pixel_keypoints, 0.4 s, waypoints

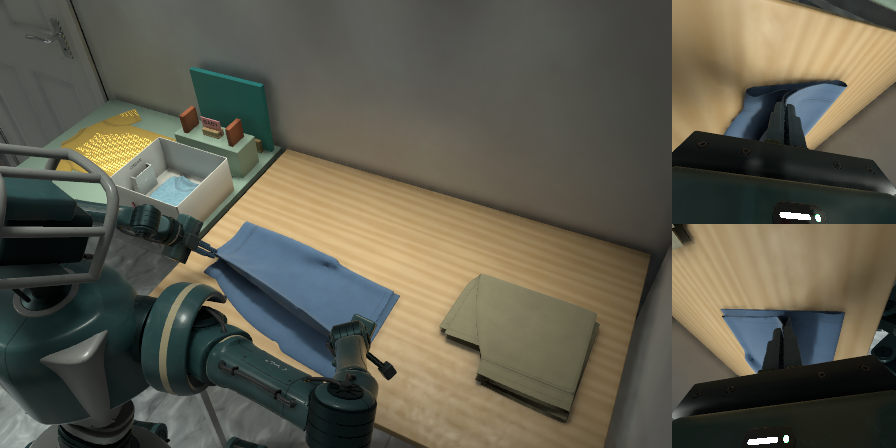R 47 264 1295, 10 27 96, -43 88 -20, 3. L -320 72 1554, 57 38 73, 36 -91 19, 3. Base. Camera 1958, -6 -72 -69

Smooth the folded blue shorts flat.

R509709502517703502513713503 L336530500374549500371557501 B500500500
